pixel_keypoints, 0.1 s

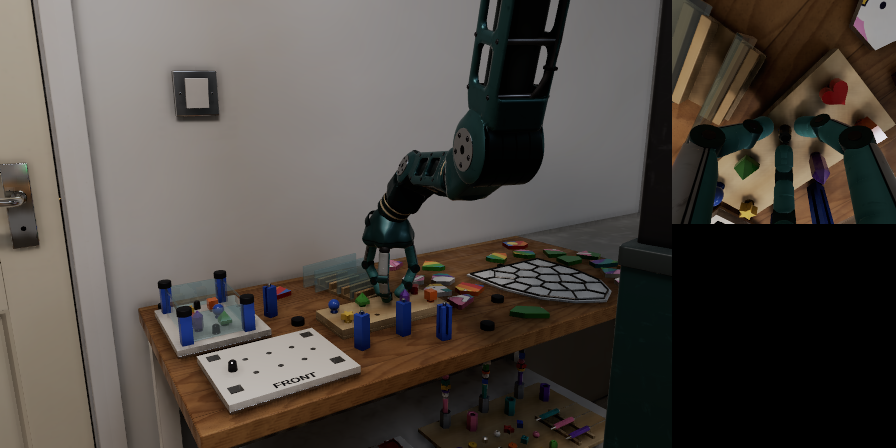R 101 128 998, 2 98 22, 69 14 -71, 24, tips 0 -20 152, 17 10 153, -18 10 153. Base. Camera 381, -3 -98 -22

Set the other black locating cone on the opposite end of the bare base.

R551507500544594498559601502t500502500i498498500m502498500
